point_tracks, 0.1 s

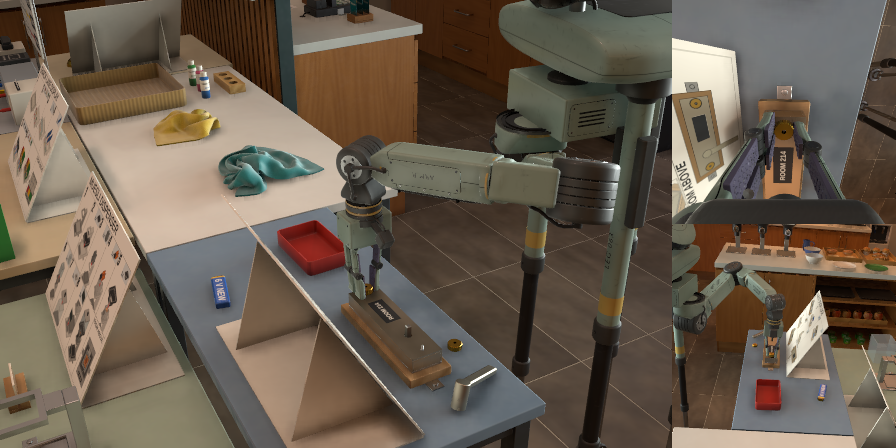R 54 108 1386, 4 88 47, 89 -25 39, 23. Base. Camera 1621, -4 -88 -47
0: (363.2, 224.4, 1.329)
1: (354.3, 285.2, 1.378)
2: (374.8, 278.6, 1.394)
base: (0.000, 0.000, 0.000)

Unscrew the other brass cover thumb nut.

0: (363.5, 223.0, 1.327)
1: (356.4, 283.4, 1.377)
2: (372.8, 278.3, 1.390)
